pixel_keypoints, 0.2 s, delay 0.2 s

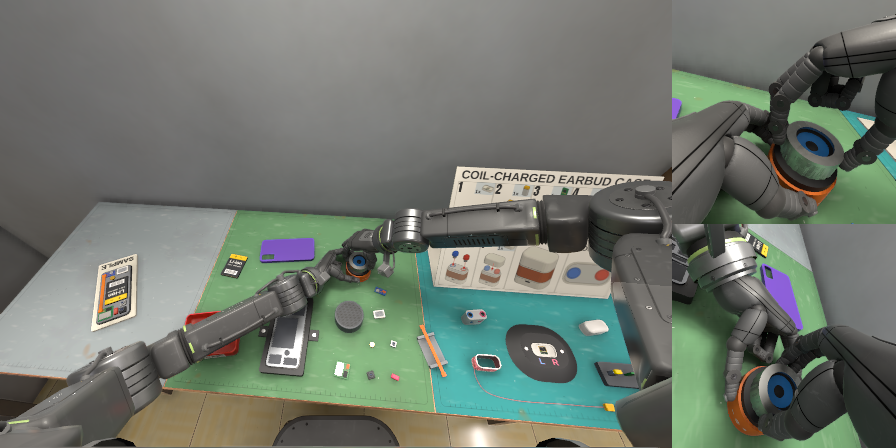R 57 94 679, 1 65 76, -82 -43 38, 45, tips 10 11 104, 20 68 105, 5 70 105, -8 34 49, -18 33 44. L 46 112 706, 86 25 44, 10 77 -64, 57, tips 13 -4 105, 20 -74 105, 6 -73 106, -9 -36 47, -18 -35 43. Base. Camera 1439, 0 -64 -77

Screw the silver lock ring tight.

R526510500525566497520541507t505513498i499492499m500489498r500501498l500501499 L475549501518579508514547495t503454487i497526496m499519496r500500500l500500500 B500500500
